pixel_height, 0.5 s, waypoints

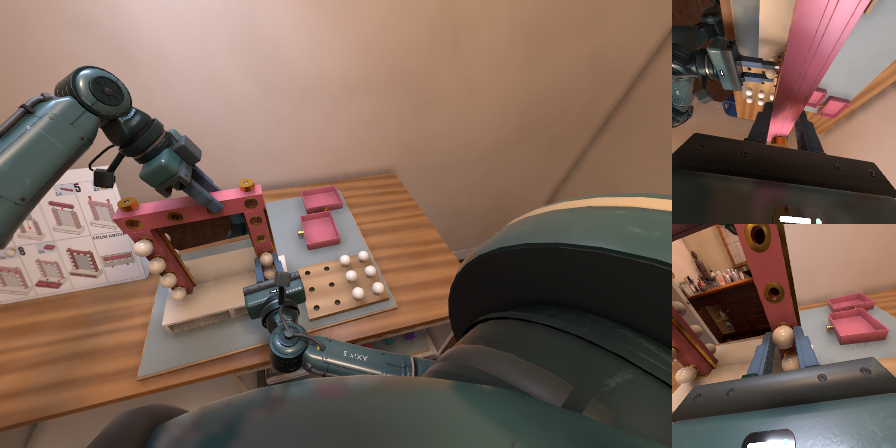R -154 470 366, -36 9 93, 93 1 36, 28. L -225 307 386, 41 90 14, -29 -1 96, 31. Base. Head -35 44. Camera 605, 0 69 72, 100 0 0

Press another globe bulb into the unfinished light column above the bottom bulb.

R266256135500500500473 L217204284499500500469 B500500500
